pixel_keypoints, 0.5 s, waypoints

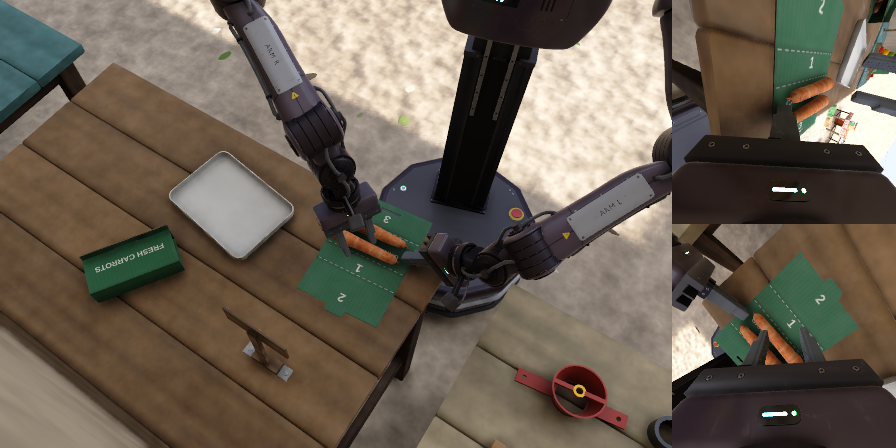R 43 37 1120, 25 66 71, -89 44 -9, 44. L 148 69 1180, -65 0 76, -58 -65 -50, 0. Base. Camera 1082, -3 -49 -87

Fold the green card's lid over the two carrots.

R504511468528568473491563489 L619554504570545504575554504
